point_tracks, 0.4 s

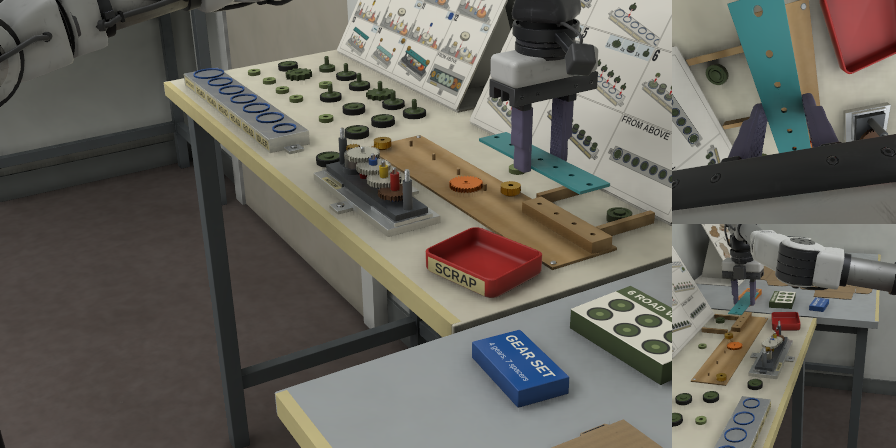R 230 -77 1099, 5 90 42, -89 23 -38, 39. Camera 508, -6 -90 -43
0: (544.0, 49.8, 1.048)
1: (561.0, 149.1, 1.110)
2: (518.1, 159.7, 1.087)

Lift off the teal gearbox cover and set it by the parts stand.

0: (569.4, 102.7, 1.058)
1: (583.0, 198.6, 1.118)
2: (546.7, 209.0, 1.099)
